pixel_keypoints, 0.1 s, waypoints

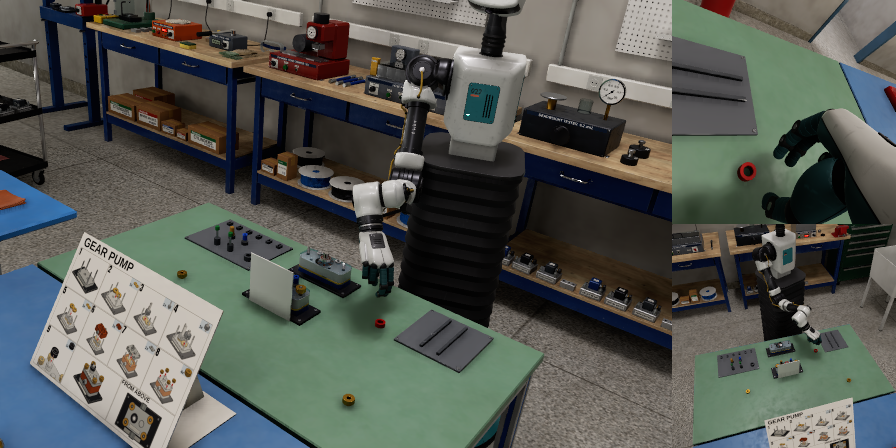R 105 155 1584, -9 90 43, 29 43 -85, 35, tips 15 22 124, 24 72 125, 6 72 125, -10 40 66, -21 39 60. Base. Camera 905, 9 -90 -43

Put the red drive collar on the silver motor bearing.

R550564505537618505551637504t500500500m500500500r500500500l500500499 B500499500
